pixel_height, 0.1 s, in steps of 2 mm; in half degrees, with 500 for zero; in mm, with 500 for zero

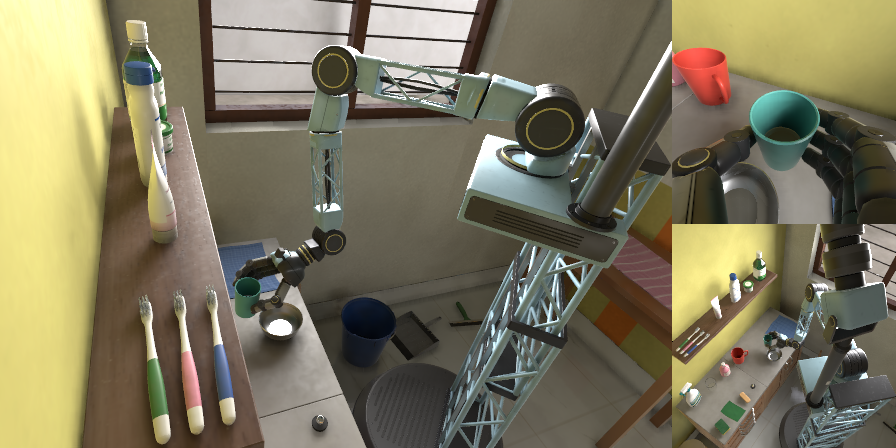R -136 860 837, -75 49 -45, -57 -11 82, 62, tips 0 -45 176, 30 39 178, 0 41 178, -30 36 178. Camera 1787, 7 57 82, 99 -13 0

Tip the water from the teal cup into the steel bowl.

R260286466511492508485t500511498i500494499m500493499r500494499
